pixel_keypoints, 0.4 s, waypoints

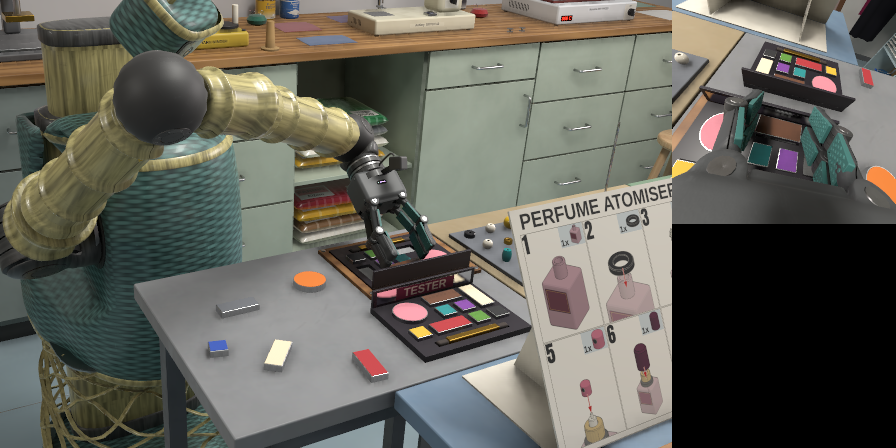R 115 42 1334, 40 83 -38, -87 21 -44, 61. Camera 641, 5 -91 -42

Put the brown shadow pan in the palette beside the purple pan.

R537451500585533500548548502
